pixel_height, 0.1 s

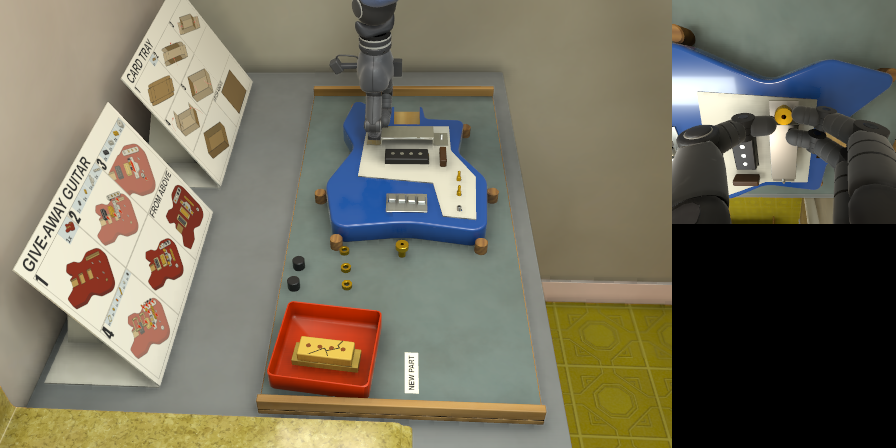R 44 829 1203, 1 100 -1, 13 1 99, 14, tips 0 -21 158, 15 18 160, -15 13 160. Base. Camera 911, -3 67 74, 100 5 0

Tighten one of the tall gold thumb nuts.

R376127082500500500499t500499500i500500499m500495500 B500500500
